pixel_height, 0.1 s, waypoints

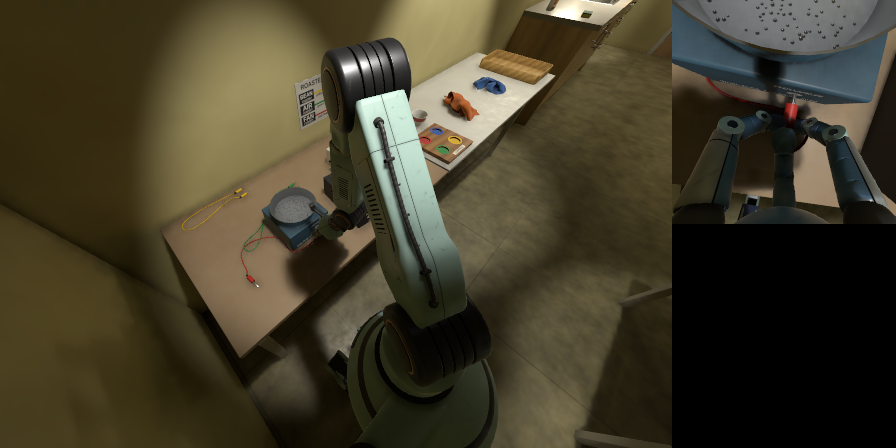R -50 721 472, -35 88 31, 86 18 47, 14, tips 0 -7 139, 3 18 146, 18 -10 95. Base. Camera 772, 0 82 58, 100 0 0

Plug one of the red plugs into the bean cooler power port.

R321231051489500512486t500508494i498485497m500500501 B500500500
